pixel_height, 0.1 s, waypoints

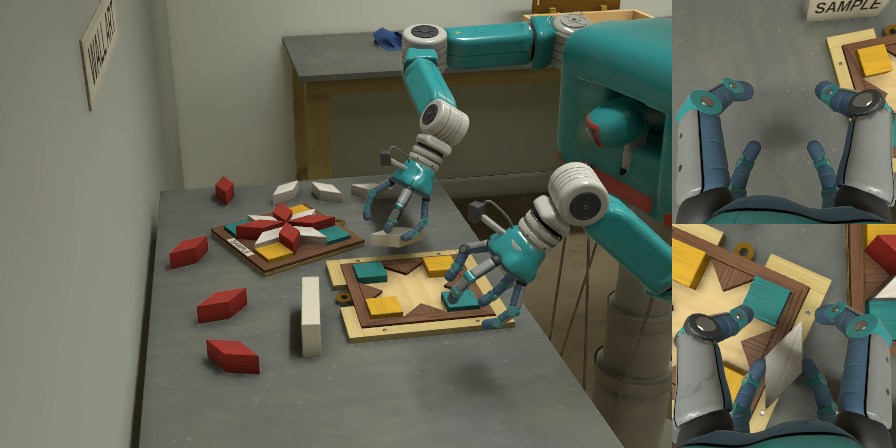R 87 676 1458, -48 82 -32, 10 41 91, 64, tips 0 -44 124, 44 0 123, 0 33 123, -33 0 123. L 181 623 1093, -64 77 5, -50 -46 74, 75, tips 0 45 123, 44 0 123, 0 -44 123, -44 0 123. Base. Camera 759, -1 42 91, 100 2 0

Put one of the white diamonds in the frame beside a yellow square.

R386247083499476501486t500500500i501500500m500494499r506500499 L469298135500501500501t500500500i500500500m500500500r500500500 B500500500
